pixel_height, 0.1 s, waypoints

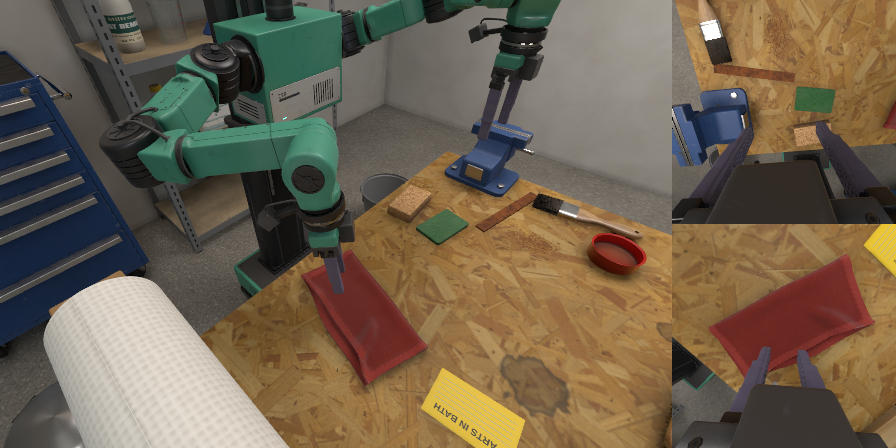R -6 455 364, 14 99 1, -6 1 -100, 34. L 309 309 624, 0 100 0, -69 0 -72, 80. Camera 540, -2 67 74, 100 2 0

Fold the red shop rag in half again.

R332257081491467506500 L493124231500500500500
